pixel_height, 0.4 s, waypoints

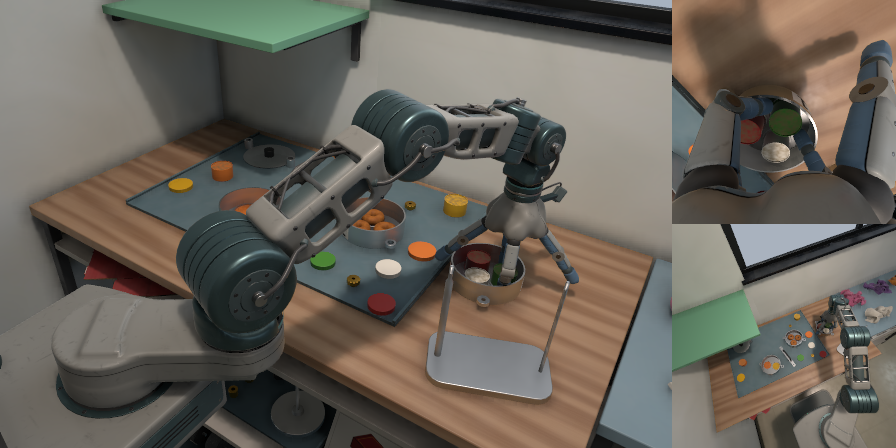R 320 631 821, 0 100 0, -27 0 -96, 47, tips 0 -33 158, 116 0 145, 0 33 158, -116 0 145. Base. Camera 667, 1 55 84, 100 -2 0

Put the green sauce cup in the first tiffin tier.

R504264046500499500502t500500500i503500497m500501500r497500497 B500500500
